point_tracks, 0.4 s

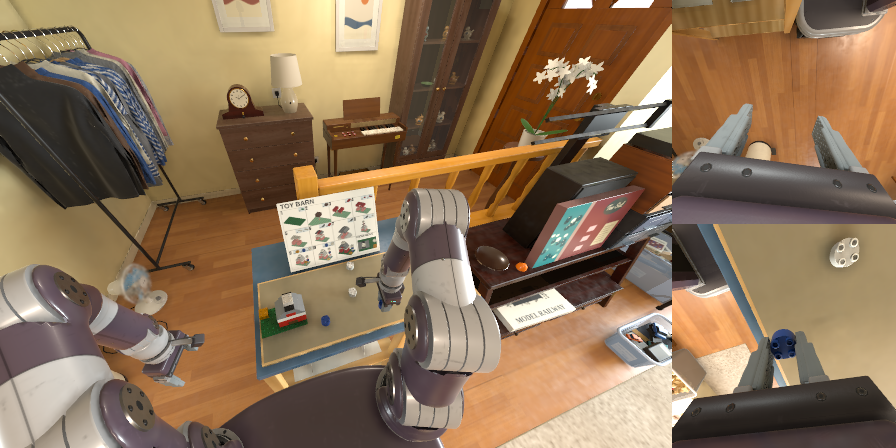R 163 269 762, 1 72 70, -16 -69 71, 30. L -425 396 630, 0 73 68, 3 68 -73, 76. Base. Camera 821, 0 -73 -69
0: (388.3, 283.4, 0.678)
1: (385.2, 309.2, 0.744)
2: (380.7, 295.4, 0.780)
10: (161.0, 349.1, 0.548)
11: (175.4, 384.5, 0.595)
12: (191.3, 345.2, 0.665)
base: (0.000, 0.000, 0.000)

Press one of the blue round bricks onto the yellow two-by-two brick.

0: (352.2, 279.5, 0.639)
1: (350.7, 302.7, 0.715)
2: (349.2, 296.9, 0.729)
10: (160.9, 349.1, 0.547)
11: (175.4, 384.5, 0.594)
12: (191.3, 345.2, 0.665)
